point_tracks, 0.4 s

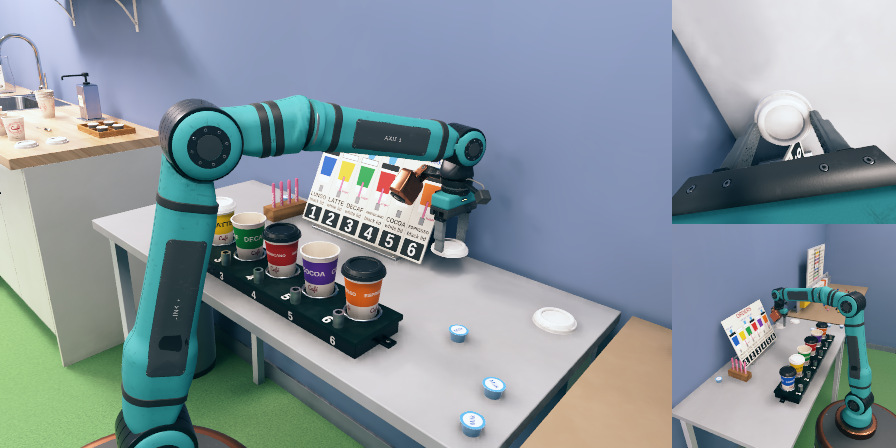R 261 39 1207, -2 93 37, -74 24 -62, 70. Base. Camera 572, 2 -93 -37
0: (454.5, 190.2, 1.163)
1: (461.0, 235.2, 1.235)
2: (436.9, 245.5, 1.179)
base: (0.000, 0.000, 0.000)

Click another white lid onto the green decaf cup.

0: (411.3, 165.0, 1.143)
1: (422.2, 214.4, 1.204)
2: (391.6, 219.1, 1.172)
